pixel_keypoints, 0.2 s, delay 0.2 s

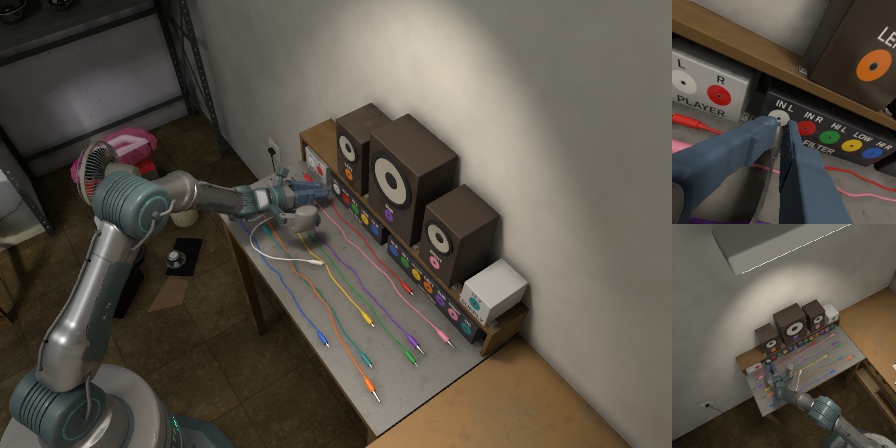R -36 -87 1486, 83 -15 54, 52 56 -64, 10. Base. Camera 1167, -3 -62 -78

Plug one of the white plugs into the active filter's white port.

R453458506489447504493453508 B500500500
